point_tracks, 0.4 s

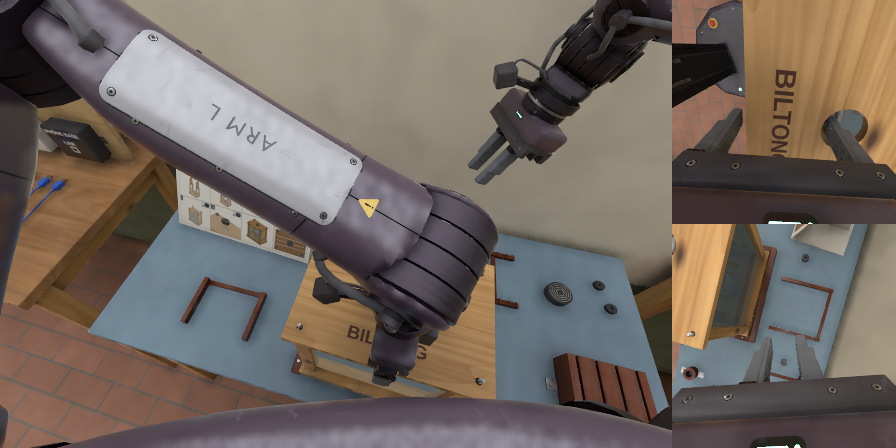R 250 -93 525, -35 57 74, -7 -81 58, 26. L 75 170 441, 0 59 81, 28 -78 56, 94. Base. Head -4 54. Camera 744, 0 -58 -81
0: (538.3, 110.5, 0.436)
1: (484.4, 178.6, 0.512)
2: (475.0, 160.0, 0.539)
10: (400.2, 310.6, 0.344)
11: (393.0, 303.8, 0.473)
12: (378.5, 381.8, 0.409)
base: (0.000, 0.000, 0.000)
head: (-0.068, 0.942)

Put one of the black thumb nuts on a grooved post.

0: (533.2, 131.8, 0.461)
1: (483.1, 193.2, 0.540)
2: (476.8, 175.1, 0.567)
10: (404.0, 298.1, 0.319)
11: (395.3, 294.5, 0.448)
12: (380.1, 376.2, 0.384)
